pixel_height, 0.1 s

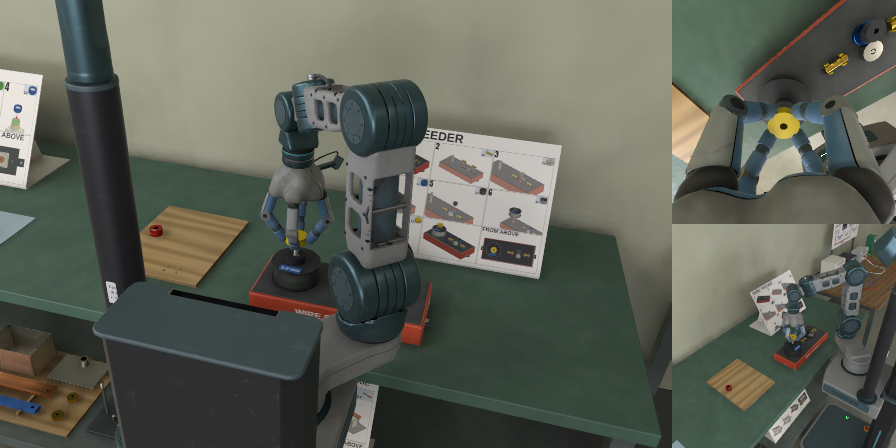R -47 663 1049, 0 100 -1, -10 -1 -99, 34, tips 0 -27 156, 26 0 157, 0 27 157, -27 0 156. Base. Camera 816, 2 52 86, 100 -5 0

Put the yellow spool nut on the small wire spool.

R296240138500500500485t500510496i484499493m500483493r517499493 B500500500
